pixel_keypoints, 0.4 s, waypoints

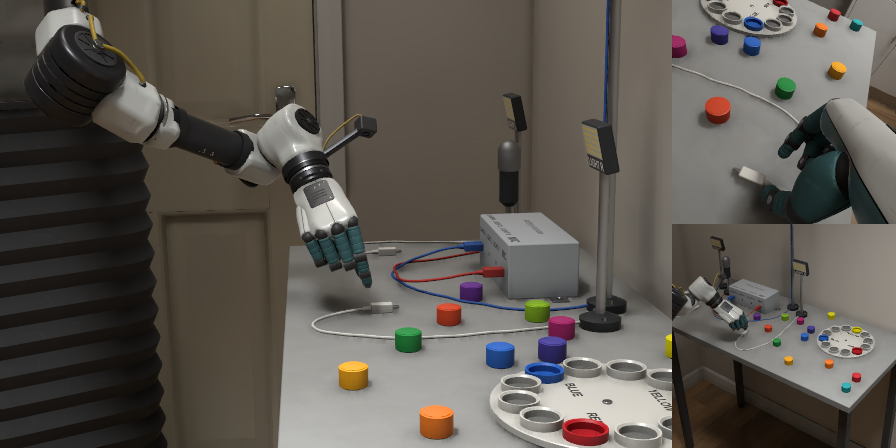R 36 66 1292, 38 90 22, 11 19 -98, 17, tips 15 24 124, 15 69 125, 7 44 74, -10 40 66, -22 39 60. Base. Camera 1202, -3 -98 -20

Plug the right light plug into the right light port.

R502500509537612507541622510t500501500i500499500m499500500r500500501l500500500 B500500500
